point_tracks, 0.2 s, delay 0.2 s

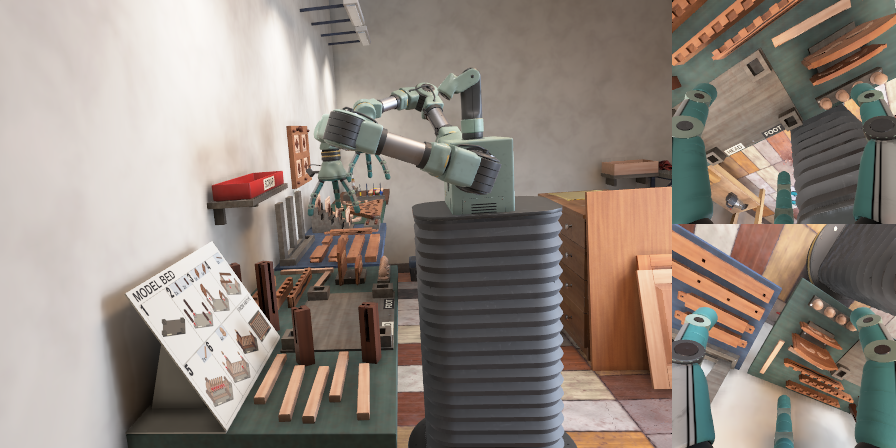R 122 -177 1919, 8 98 17, -12 18 -98, 142, tips 0 -82 147, 71 41 147, -71 41 147. L -2 -49 1608, 8 98 17, 12 -18 98, 142, tips 0 82 147, 71 -41 147, -71 -41 147. Base. Camera 506, -8 -98 -17
0: (365.5, 143.1, 1.899)
1: (369.1, 173.7, 1.998)
2: (366.5, 177.5, 1.840)
3: (0.000, -0.082, 0.147)
4: (0.071, 0.041, 0.147)
5: (-0.071, 0.041, 0.147)
10: (331.1, 169.0, 1.588)
11: (337.3, 203.6, 1.687)
12: (331.0, 211.5, 1.529)
13: (0.000, 0.082, 0.147)
14: (0.071, -0.041, 0.147)
15: (-0.071, -0.041, 0.147)
base: (0.000, 0.000, 0.000)

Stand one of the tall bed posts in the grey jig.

0: (365.5, 143.1, 1.899)
1: (368.9, 174.0, 1.987)
2: (366.7, 177.3, 1.852)
3: (0.000, -0.067, 0.146)
4: (0.057, 0.033, 0.146)
5: (-0.057, 0.033, 0.146)
10: (322.4, 169.8, 1.524)
11: (324.7, 206.7, 1.613)
12: (327.2, 213.1, 1.476)
13: (0.000, 0.067, 0.147)
14: (0.057, -0.033, 0.147)
15: (-0.057, -0.033, 0.147)
